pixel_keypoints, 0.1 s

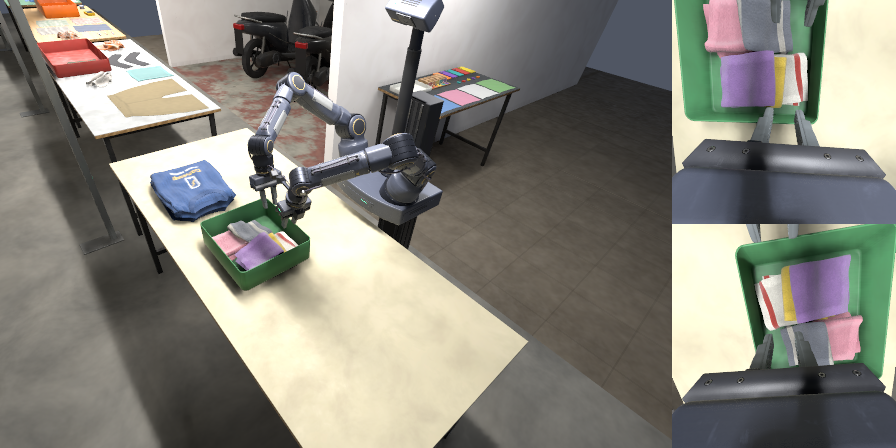R -248 -79 1380, 5 86 51, -79 35 -51, 30. L -166 -6 1302, -26 55 79, 79 -35 51, 30. Base. Camera 1045, 8 -76 -64

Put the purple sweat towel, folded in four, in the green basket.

R429423500440463502427471498 L458466500458492500446500500 B500500500
